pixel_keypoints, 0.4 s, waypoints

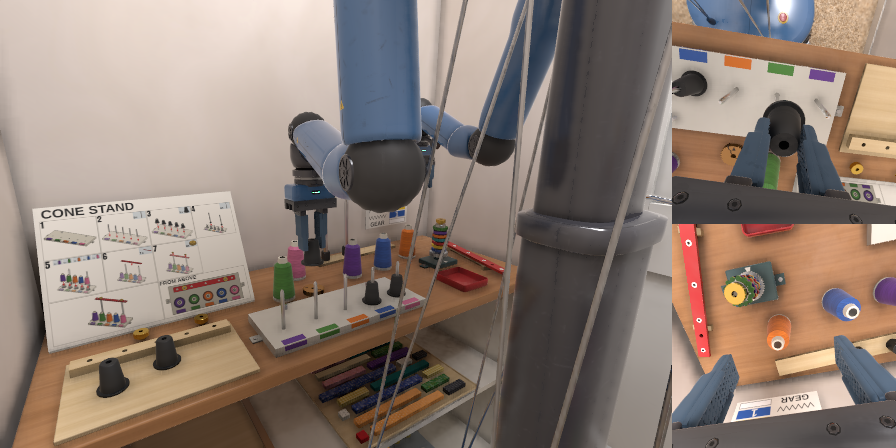R 253 -123 1131, 0 97 25, -85 14 -51, 94. L -50 39 743, 1 98 21, -87 12 -49, 29. Base. Camera 424, 0 -97 -25

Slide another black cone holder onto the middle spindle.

R581383500591438500565443500 L506453563502534576511532557 B500500500
